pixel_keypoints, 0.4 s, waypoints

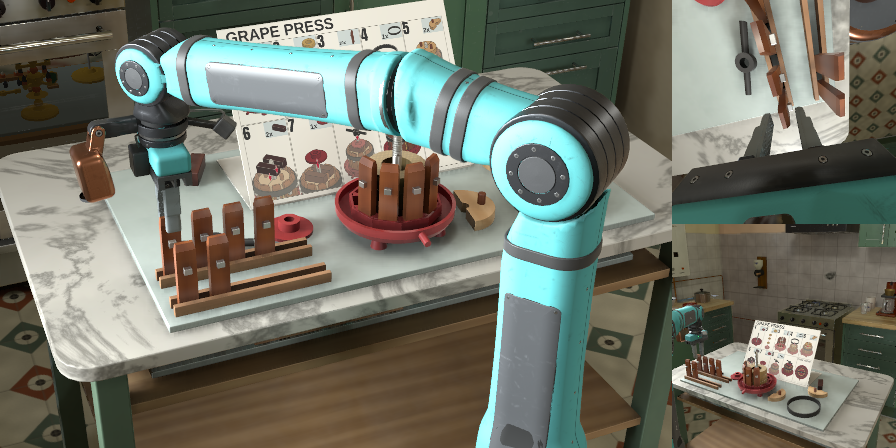R -231 -11 1552, -1 85 52, 37 49 -79, 32. Camera 914, 1 -86 -52

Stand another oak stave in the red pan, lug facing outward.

R328383504
